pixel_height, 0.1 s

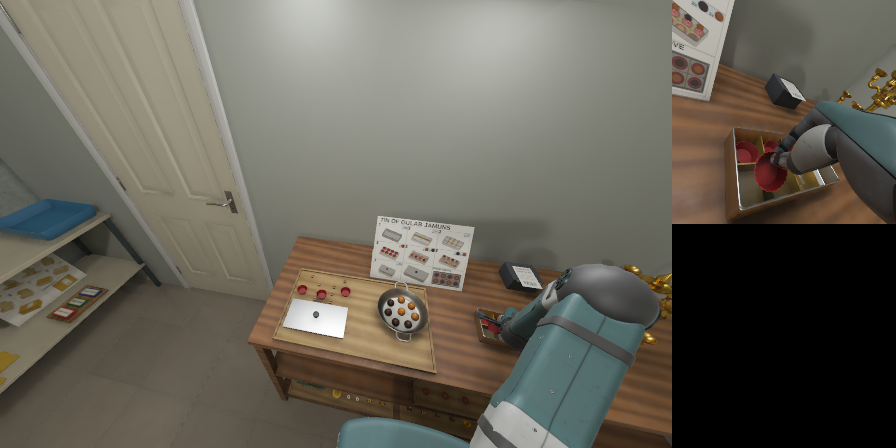R 600 800 416, 9 97 23, 79 -21 57, 0, tips 15 41 125, 16 52 126, 6 44 67. Base. Camera 890, 0 63 78, 100 0 0

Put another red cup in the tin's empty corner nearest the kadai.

R497322085t501506498i501493498m500500500 B500500500
